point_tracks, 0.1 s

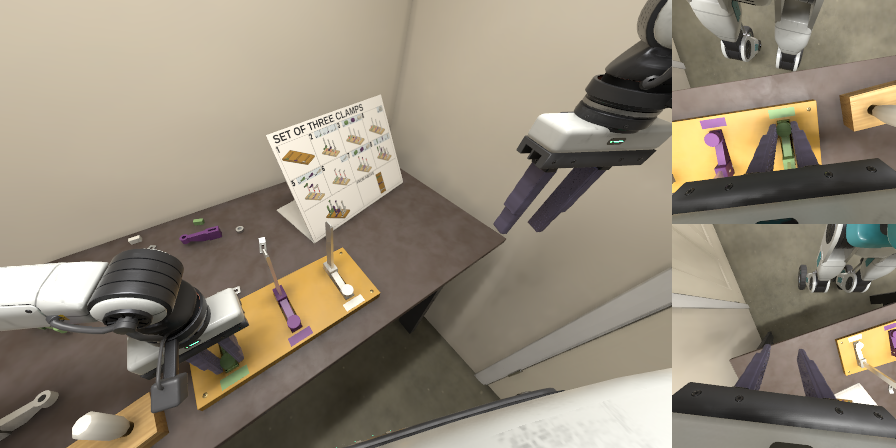R 301 -2 377, 0 69 72, -100 5 -6, 50. L -195 242 416, -1 70 72, -85 38 -37, 26. Base. Camera 1337, 0 -70 -72
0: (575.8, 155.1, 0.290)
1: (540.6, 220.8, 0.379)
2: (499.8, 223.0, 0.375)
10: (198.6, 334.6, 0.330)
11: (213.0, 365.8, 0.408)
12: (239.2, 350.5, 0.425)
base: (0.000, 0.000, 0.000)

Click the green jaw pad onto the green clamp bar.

0: (575.0, 154.8, 0.291)
1: (540.1, 220.5, 0.379)
2: (499.3, 222.7, 0.375)
10: (198.9, 334.8, 0.331)
11: (220.8, 361.6, 0.414)
12: (232.3, 354.9, 0.421)
